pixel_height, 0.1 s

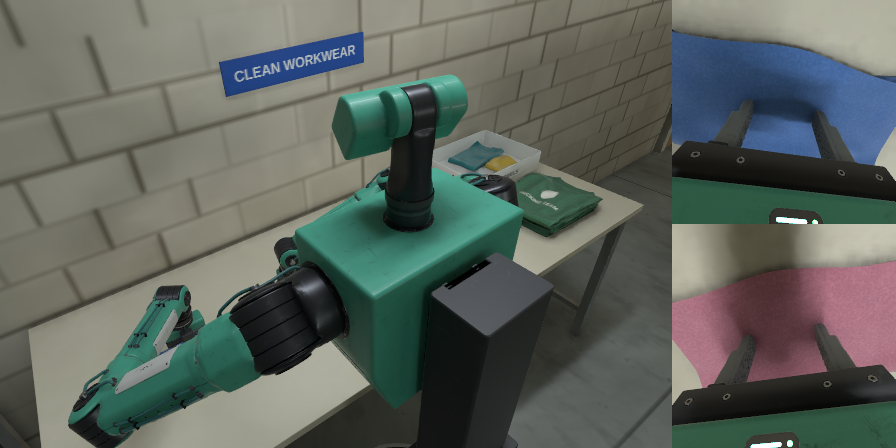R -183 1001 979, -1 100 -1, 59 0 -81, 68. L -468 1002 809, 0 100 -1, 82 0 57, 68. Base. Camera 1025, -3 58 81, 100 5 0

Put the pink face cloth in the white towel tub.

R294304018500500500500 L192352017500500500500 B500500500
